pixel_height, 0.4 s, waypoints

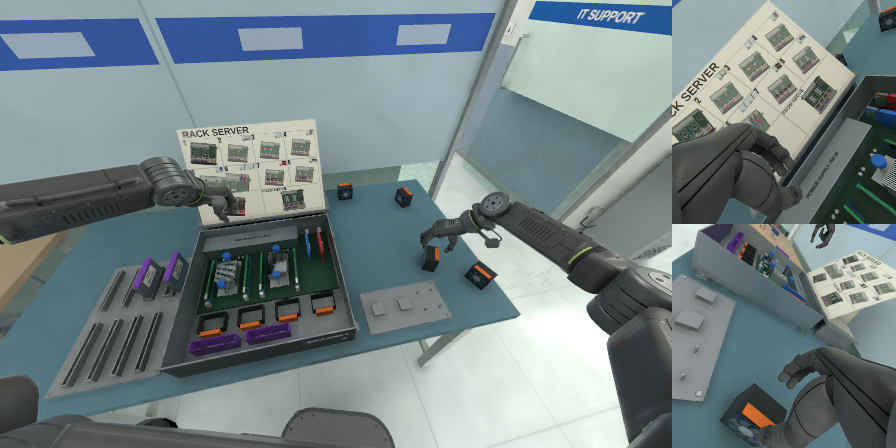R 308 547 426, 0 100 0, -95 0 31, 51, tips 12 7 105, 20 71 105, 5 72 105, -9 33 56, -18 33 50. L -289 418 435, 0 100 0, -8 0 -100, 18, tips 13 -24 104, 20 -54 105, 6 -55 105, -8 -34 56, -18 -33 50. Base. Camera 633, 0 72 69, 100 0 0

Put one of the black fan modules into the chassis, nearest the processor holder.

R432254047500498499499t500500500i500500500m500500500r500500500l500500499 L228214216500500500501t500499500i500499501r500500500l500500500 B500500500
